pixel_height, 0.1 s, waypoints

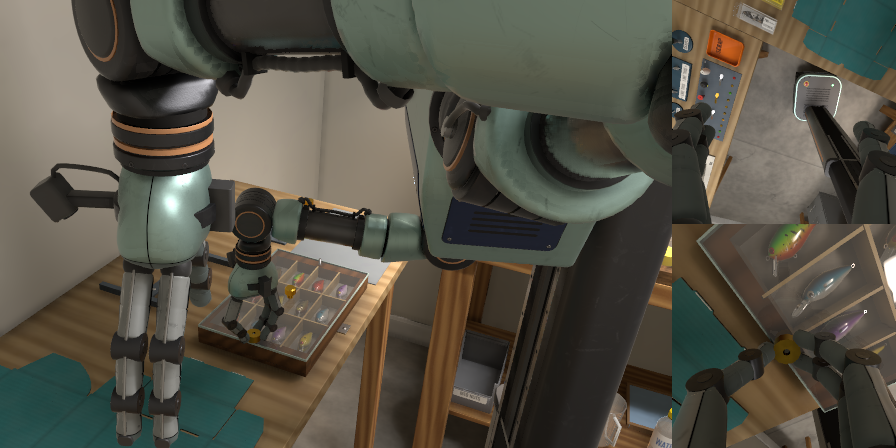R -101 712 930, 0 100 0, 79 0 62, 15, tips 0 -16 145, 12 16 146, -12 15 146. L -95 303 374, 0 100 0, 4 0 100, 126, tips 0 75 145, 12 -74 147, -12 -74 147. Base. Camera 763, 3 46 89, 100 -7 0

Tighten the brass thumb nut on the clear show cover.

R251331051500547500486t500514494i500488496m500489496 L175347460500500500500 B500499500
